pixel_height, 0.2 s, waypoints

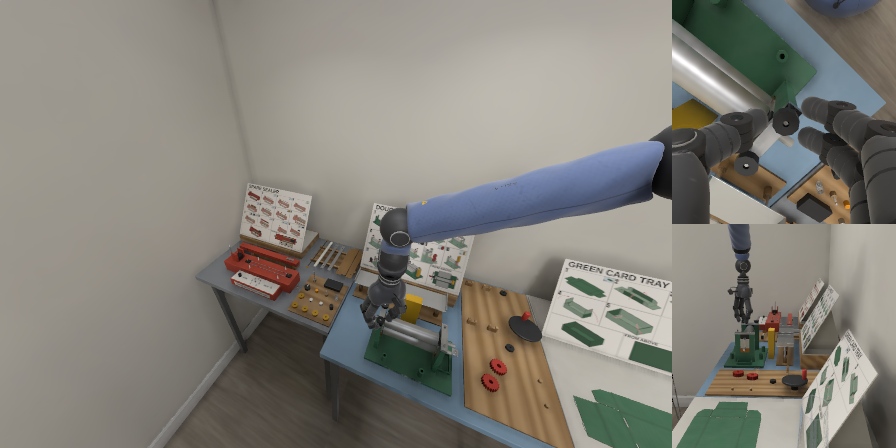R 144 652 425, 0 100 -1, -98 -1 -22, 28, tips 0 -26 177, 15 25 179, -15 25 178. Base. Camera 828, 0 56 83, 100 0 0

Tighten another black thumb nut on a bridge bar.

R381317176501423501501t500500500i500500500m500500500 B500500500
